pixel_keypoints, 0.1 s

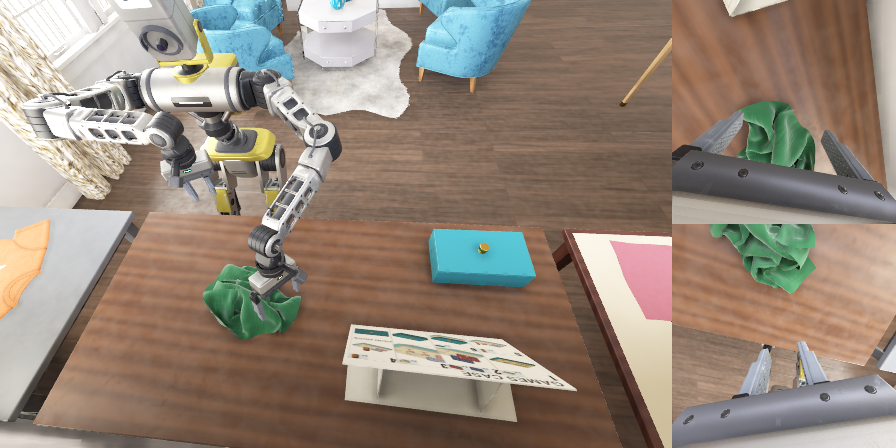R -363 -85 823, 5 57 82, -93 33 -17, 38. L -149 203 793, 3 79 61, -66 48 -58, 109. Base. Camera 1674, -6 -57 -82

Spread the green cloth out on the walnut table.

R348404500379448500358458500 L439566502432634518462581515
